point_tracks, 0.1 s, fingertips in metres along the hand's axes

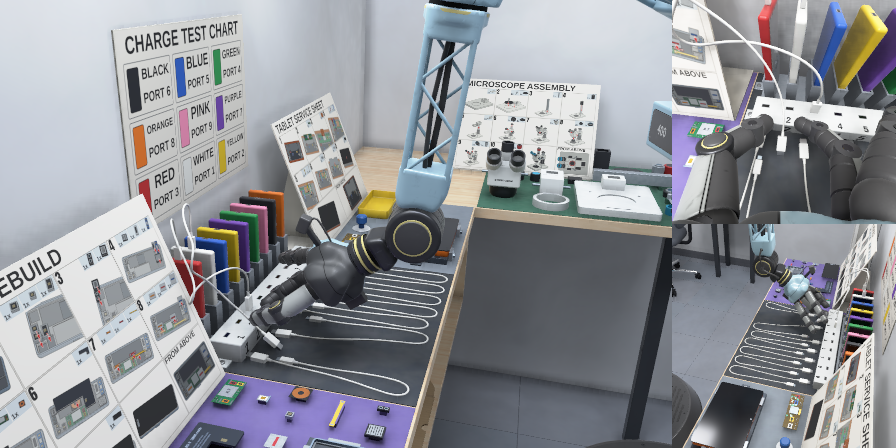R -110 134 1042, -81 46 36, 20 -35 91, 27, tips 0 -27 176, 30 125 157, 0 24 178, -30 125 157. Base. Camera 574, 1 -93 -36
0: (327.4, 274.1, 0.999)
1: (262.6, 313.1, 1.020)
2: (271.4, 299.4, 1.064)
3 thumb: (0.000, -0.027, 0.176)
4 index: (0.030, 0.125, 0.157)
5 middle: (0.000, 0.024, 0.178)
6 ring: (-0.030, 0.125, 0.157)
base: (0.000, 0.000, 0.000)

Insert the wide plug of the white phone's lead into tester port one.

0: (339.9, 276.1, 0.989)
1: (274.4, 314.3, 1.013)
2: (283.8, 300.5, 1.057)
